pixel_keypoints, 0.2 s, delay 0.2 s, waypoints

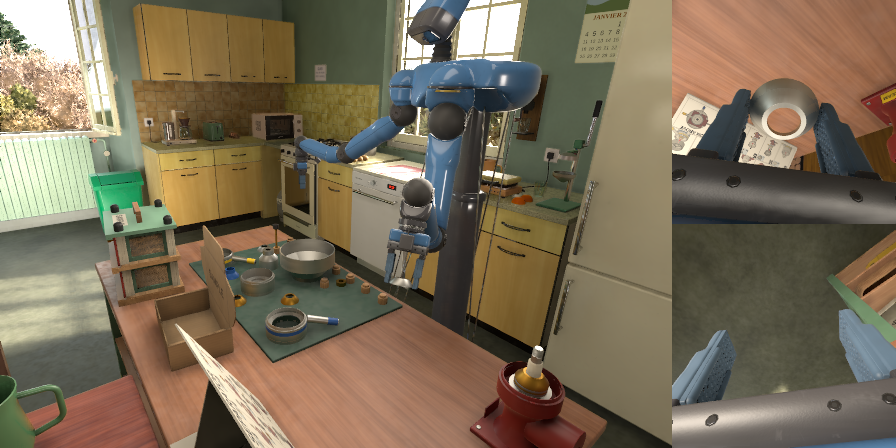R -185 -218 2120, -2 94 33, 15 33 -93, 94. L 163 141 961, -19 98 -2, 93 17 -33, 59. Base. Camera 1453, 2 -94 -34

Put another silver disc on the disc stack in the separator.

R465407500 L603525412614607417582601404 B500500500
